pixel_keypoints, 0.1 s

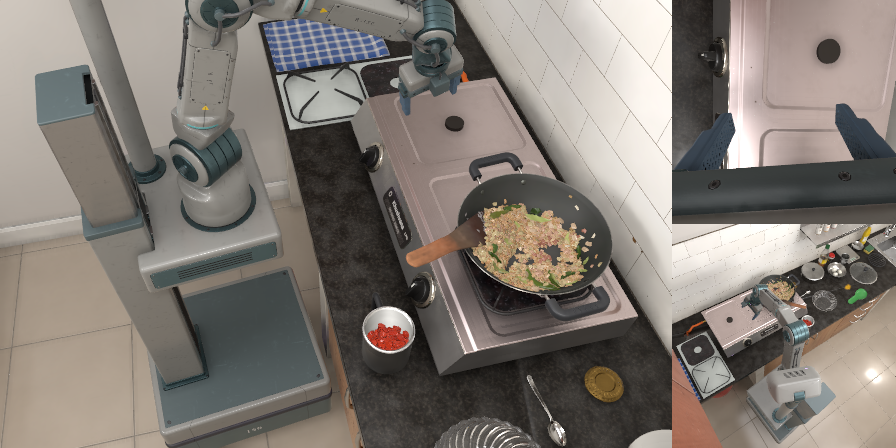R 187 -252 1232, 11 34 94, 90 -42 5, 92. Base. Camera 1100, -1 -61 -79

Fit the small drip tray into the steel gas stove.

R602230537573305528616266539
